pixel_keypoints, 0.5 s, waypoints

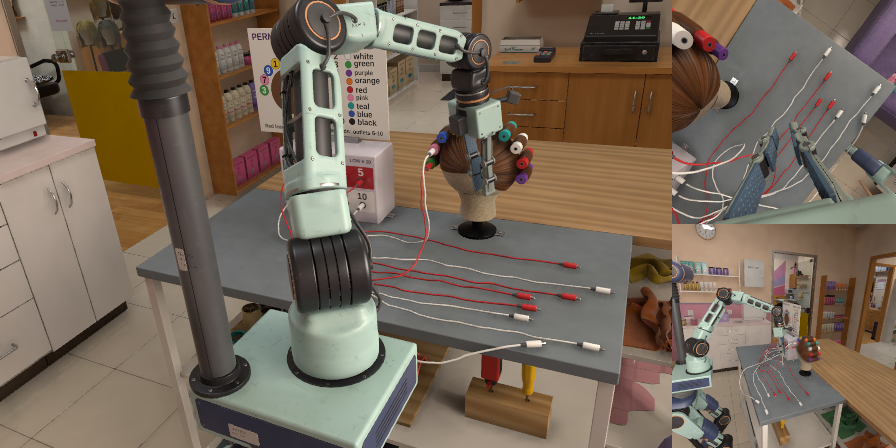R 308 -86 1217, 23 84 48, 41 37 -83, 22. Base. Camera 702, -8 -90 -43

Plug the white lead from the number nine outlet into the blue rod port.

R699458406704536403708551398
